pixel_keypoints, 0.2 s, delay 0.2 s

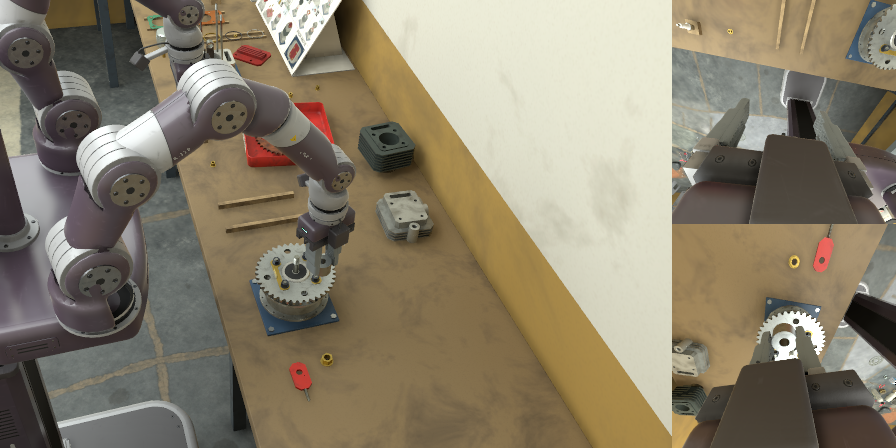R -25 70 1398, -8 72 69, -78 39 -50, 33. L -288 -224 1484, -8 71 70, 32 68 -66, 94. Base. Camera 1199, 9 -72 -69

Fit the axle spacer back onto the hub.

R465459531465517531458539529 L350250500359354500348304500 B500500500
